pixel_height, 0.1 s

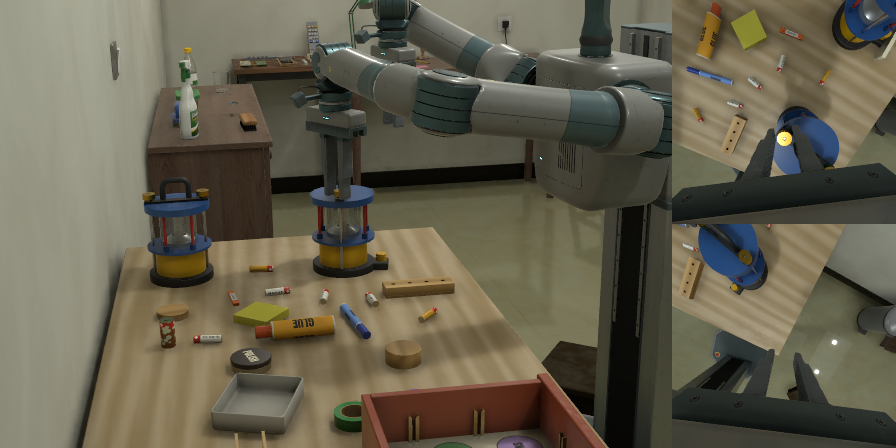R 119 421 2150, 0 100 0, -44 0 90, 35. L -10 504 1858, 0 100 0, -67 0 74, 32. Base. Camera 688, -1 30 96, 100 3 0

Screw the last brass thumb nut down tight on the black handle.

R392119267 L338190184500428500508 B500500500
